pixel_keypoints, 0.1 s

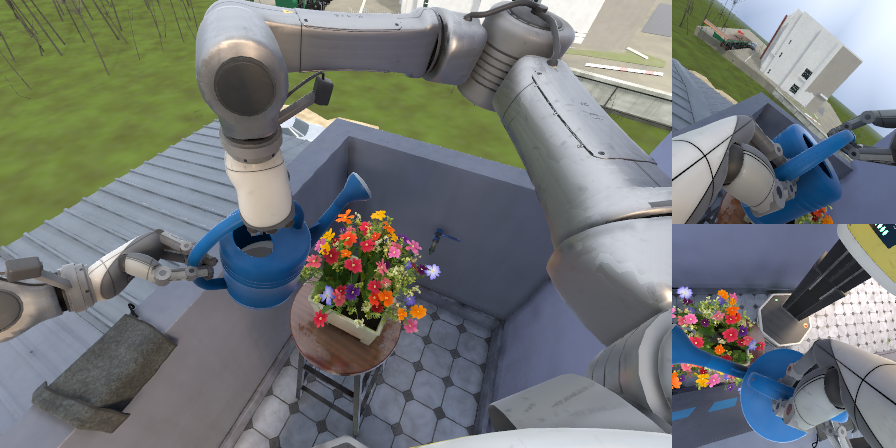R -103 -29 471, -26 4 96, 19 98 1, 0, tips 18 47 132, 25 57 135, 6 49 132, -11 55 130. L -205 65 472, 94 24 24, 2 67 -74, 0, tips 17 -41 132, 26 -52 135, 7 -47 132, -11 -51 131. Head -17 48. Camera 1597, 0 -67 -75

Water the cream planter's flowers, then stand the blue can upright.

R428451476430453486434472488t492522490i496480491m500498499r500498499 L293543535372566520376551517t500501500i499500500m500499500r500499500
